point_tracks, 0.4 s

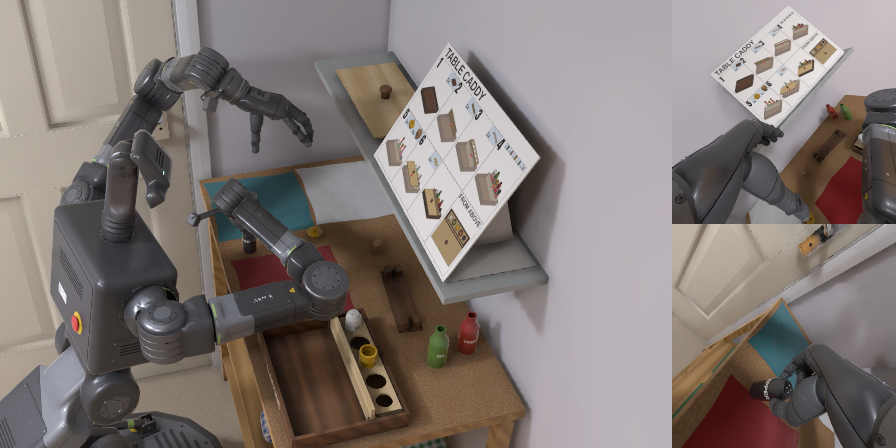R -212 16 2123, 29 67 68, -28 -62 73, 17, tips 15 24 124, 15 66 125, 7 44 63, -10 41 57, -22 42 51. L -116 -170 1873, 24 76 60, -97 12 23, 96, tips 15 12 123, 21 -106 124, 4 -106 125, -13 -107 122, -28 -104 102. Base. Camera 1468, 2 -77 -64
0: (228.7, 195.2, 2.041)
1: (248.6, 234.5, 2.110)
2: (245.5, 224.9, 2.137)
3: (0.015, 0.024, 0.124)
4: (0.015, 0.066, 0.125)
5: (0.007, 0.044, 0.063)
6: (-0.010, 0.041, 0.057)
7: (-0.022, 0.042, 0.051)
10: (264.3, 95.5, 1.801)
11: (254.6, 147.2, 1.886)
12: (306.5, 139.5, 1.860)
13: (0.015, 0.012, 0.123)
14: (0.021, -0.106, 0.124)
15: (0.004, -0.106, 0.125)
16: (-0.013, -0.107, 0.122)
17: (-0.028, -0.104, 0.102)
base: (0.000, 0.000, 0.000)

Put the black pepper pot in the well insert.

0: (241.5, 212.3, 1.985)
1: (260.7, 250.2, 2.058)
2: (258.7, 244.2, 2.075)
3: (0.017, 0.044, 0.118)
4: (0.018, 0.045, 0.119)
6: (-0.010, 0.042, 0.056)
10: (264.6, 95.8, 1.800)
11: (254.9, 147.4, 1.886)
12: (306.8, 139.8, 1.860)
base: (0.000, 0.000, 0.001)
